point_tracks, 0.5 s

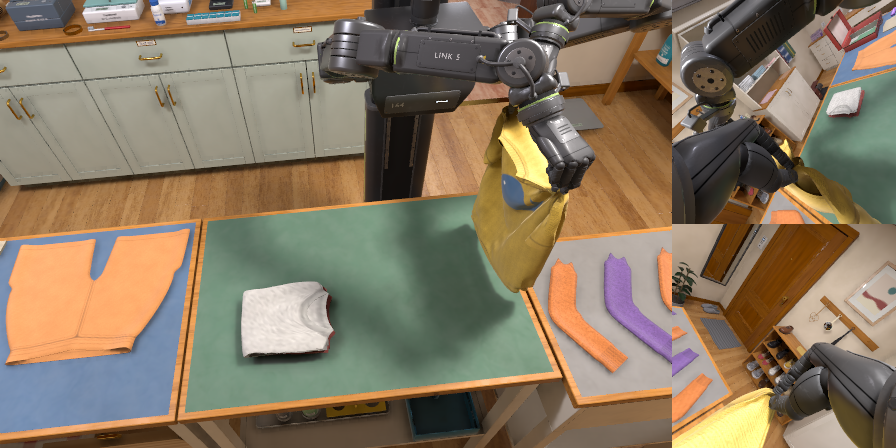R 356 -54 685, 15 78 60, 44 49 -75, 0, tips 12 26 105, 15 38 104, 5 38 53, -8 36 47, -18 35 43. L 336 -220 831, -5 75 66, 50 -55 67, 0, tips 12 -29 105, 14 -41 105, 5 -38 53, -9 -36 47, -18 -35 43. Base. Camera 1695, -4 -64 -77
0: (577.1, 116.8, 0.612)
1: (558.0, 185.5, 0.692)
2: (568.6, 191.0, 0.677)
3: (0.012, 0.026, 0.105)
4: (0.015, 0.038, 0.104)
5: (0.005, 0.038, 0.053)
6: (-0.008, 0.036, 0.047)
7: (-0.018, 0.035, 0.043)
10: (534.7, 41.9, 0.752)
11: (513.5, 104.6, 0.838)
12: (511.1, 108.6, 0.824)
13: (0.012, -0.029, 0.105)
14: (0.014, -0.041, 0.105)
15: (0.005, -0.038, 0.053)
16: (-0.009, -0.036, 0.047)
17: (-0.018, -0.035, 0.043)
base: (0.000, 0.000, 0.000)

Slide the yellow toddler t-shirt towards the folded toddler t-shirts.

0: (578.1, 117.2, 0.613)
1: (559.0, 185.8, 0.693)
2: (569.6, 191.3, 0.678)
3: (0.014, 0.046, 0.098)
4: (0.018, 0.021, 0.095)
6: (-0.008, 0.036, 0.046)
7: (-0.018, 0.034, 0.044)
10: (535.5, 42.1, 0.752)
11: (514.3, 104.8, 0.838)
12: (511.9, 108.8, 0.825)
13: (0.015, -0.051, 0.097)
14: (0.019, -0.022, 0.095)
15: (0.005, -0.038, 0.052)
16: (-0.009, -0.036, 0.046)
